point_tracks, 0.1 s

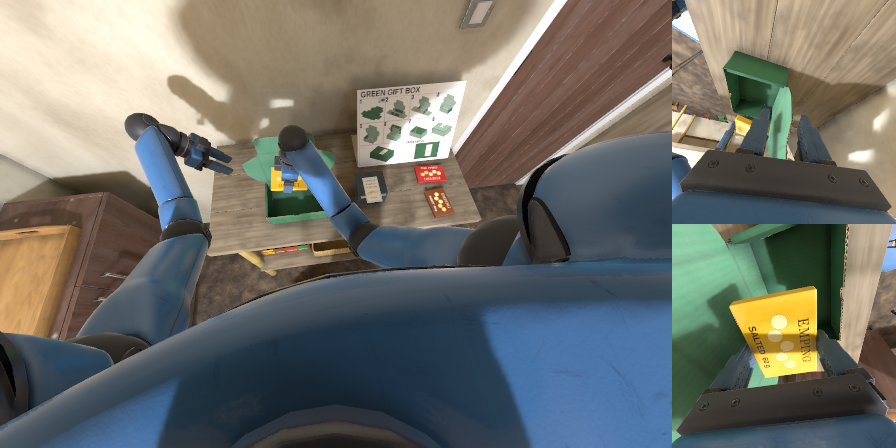R -168 -161 781, -26 23 94, 5 97 -23, 84. L -366 -198 752, 55 19 81, -27 -88 39, 40. Base. Head -16 67. Camera 1635, 0 -39 -92
0: (289.4, 159.7, 0.668)
1: (286.9, 163.2, 0.792)
2: (286.8, 190.7, 0.769)
10: (187.4, 147.2, 0.654)
11: (225.4, 157.2, 0.764)
12: (226.8, 171.1, 0.741)
base: (0.000, 0.000, 0.000)
head: (-0.279, 1.170)

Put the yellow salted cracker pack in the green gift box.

0: (293.6, 169.4, 0.722)
1: (291.4, 176.6, 0.848)
2: (292.5, 199.7, 0.815)
10: (187.4, 147.3, 0.655)
11: (225.5, 157.2, 0.764)
12: (226.9, 171.1, 0.741)
